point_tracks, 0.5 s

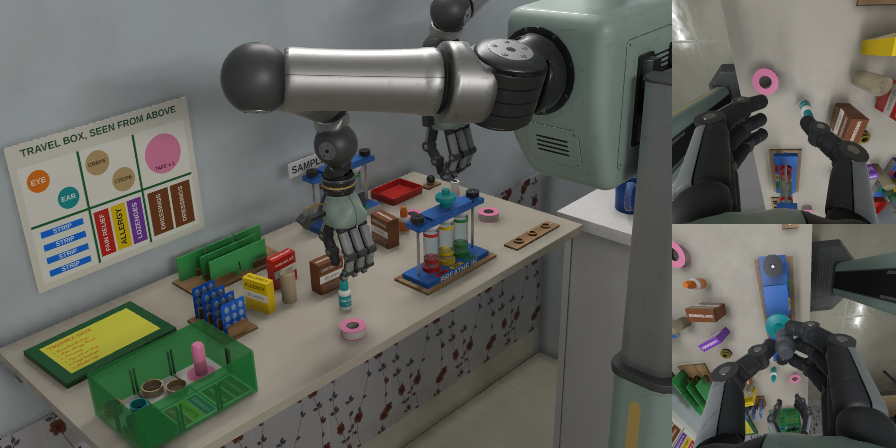R 222 -112 1676, 10 92 39, 66 23 -71, 16, tips 0 -16 145, 23 10 145, 0 17 147, -23 11 146. L 16 73 1555, 7 90 42, -60 -30 74, 39, tips 0 28 145, 23 -27 146, 0 -28 146, -23 -27 147. Base. Camera 1759, -6 -90 -42
0: (443.5, 108.4, 1.629)
1: (439.5, 165.2, 1.689)
2: (453.2, 168.5, 1.663)
3: (0.000, -0.016, 0.145)
4: (0.023, 0.010, 0.145)
5: (0.000, 0.017, 0.147)
6: (-0.023, 0.011, 0.146)
10: (339.2, 203.0, 1.504)
11: (334.0, 256.9, 1.576)
12: (353.2, 267.7, 1.533)
13: (0.000, 0.028, 0.145)
14: (0.023, -0.027, 0.146)
15: (0.000, -0.028, 0.146)
16: (-0.023, -0.027, 0.147)
base: (0.000, 0.000, 0.000)

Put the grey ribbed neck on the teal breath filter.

0: (439.1, 111.4, 1.638)
1: (438.8, 168.7, 1.691)
2: (446.8, 170.5, 1.675)
3: (0.000, -0.010, 0.143)
4: (0.023, 0.011, 0.145)
5: (0.000, 0.007, 0.144)
10: (339.2, 202.9, 1.504)
11: (334.1, 257.0, 1.576)
12: (353.2, 267.6, 1.533)
13: (0.000, 0.029, 0.145)
14: (0.023, -0.027, 0.147)
